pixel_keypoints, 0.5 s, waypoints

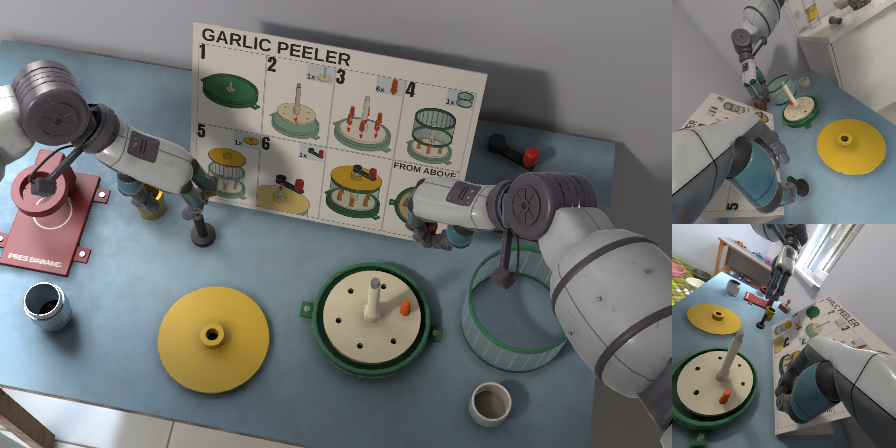R 140 19 1383, -5 39 92, -82 -54 18, 0, tips 22 52 151, 30 63 152, 5 72 155. L -235 -27 1373, 1 42 91, -100 -7 4, 32, tips 22 -32 153, 30 -84 154, 6 -85 154. Camera 1387, 0 -42 -91

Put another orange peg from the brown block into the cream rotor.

R563534521556583520544574518t501508497i499498499m501494497 L320410500319468500352472500t499501500i500500500
